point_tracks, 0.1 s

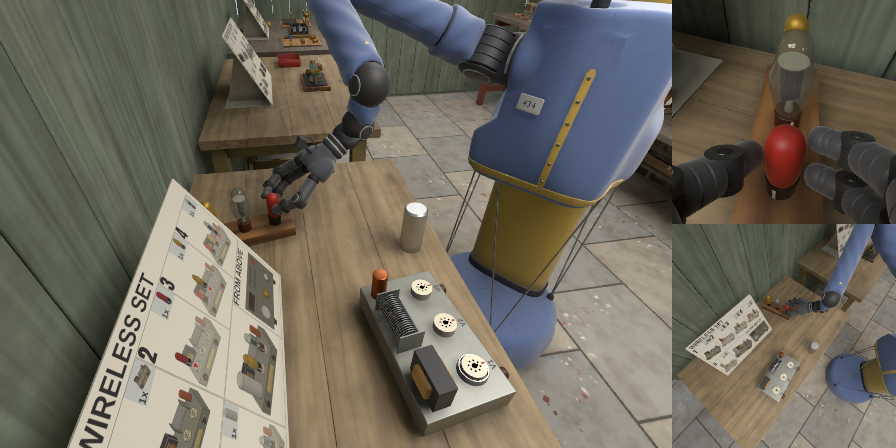R -144 -54 842, -74 66 12, -41 -58 71, 32, tips 0 -27 176, 15 27 177, -15 27 177. Base. Camera 568, 0 -78 -63
0: (311.5, 166.3, 0.827)
1: (278.1, 206.4, 0.823)
2: (271.9, 194.9, 0.860)
3: (0.000, -0.027, 0.176)
4: (0.015, 0.027, 0.177)
5: (-0.015, 0.027, 0.177)
base: (0.000, 0.000, 0.000)

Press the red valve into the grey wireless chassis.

0: (311.3, 167.1, 0.829)
1: (277.6, 206.4, 0.826)
2: (272.1, 196.4, 0.858)
3: (0.000, -0.029, 0.177)
4: (0.015, 0.028, 0.178)
5: (-0.015, 0.028, 0.178)
